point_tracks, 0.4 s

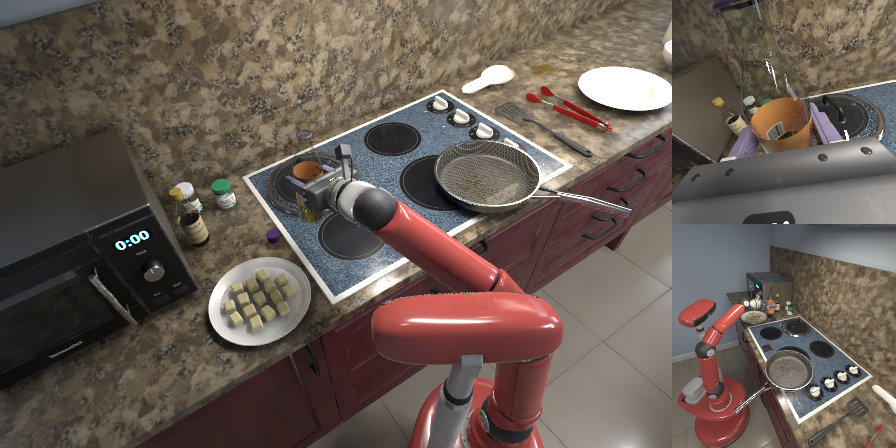R -68 -106 893, -61 -36 70, 77 -46 44, 61. Camera 1686, -9 -67 -73
0: (337.7, 191.0, 0.809)
1: (287.9, 181.8, 0.876)
2: (318.1, 166.3, 0.911)

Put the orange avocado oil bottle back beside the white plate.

0: (292.0, 201.9, 0.820)
1: (246.4, 193.4, 0.885)
2: (272.5, 176.8, 0.916)
